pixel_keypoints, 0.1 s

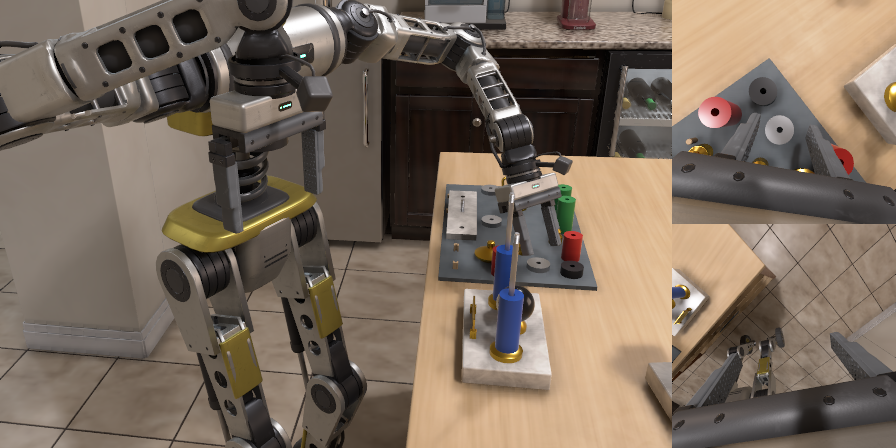R -65 -26 741, 3 90 44, -65 35 -68, 110. L 375 37 1280, 25 97 4, -86 25 -44, 58. Camera 668, -3 -90 -44

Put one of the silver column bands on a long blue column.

R430297500 L686434502686537502718520502
